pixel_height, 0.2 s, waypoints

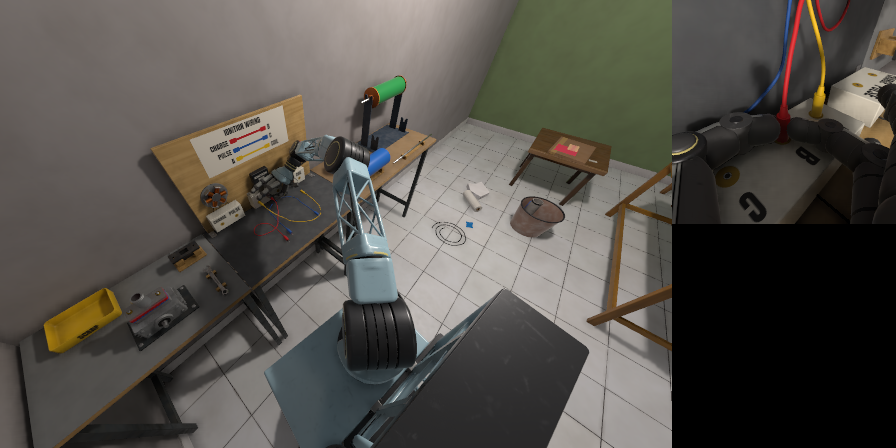R -337 779 869, -57 68 -46, -46 -73 -50, 5, tips 0 -16 158, 30 94 176, 0 13 160, -30 94 176. Base. Camera 830, 0 75 66, 100 0 0

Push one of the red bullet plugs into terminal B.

R270197052500500500510t500493500i500506497m500506500r500506498 B500500500
